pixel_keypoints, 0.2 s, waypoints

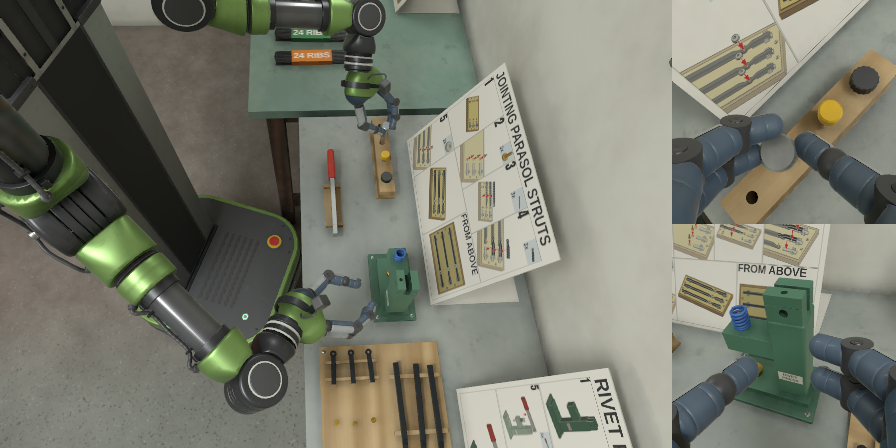R 41 127 777, 83 -18 53, 42 83 -37, 32, tips 0 -25 145, 12 24 147, -12 24 147. L 113 -223 1018, 49 64 59, -71 68 -15, 12, tips 0 15 145, 12 -9 145, -12 -19 147. Base. Camera 927, 4 -42 -91

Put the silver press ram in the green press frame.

R463638500517590499528625501t500500500i500500500m500500500 L524283491545354492552345491t500494498i500500500m500508497 B500500500
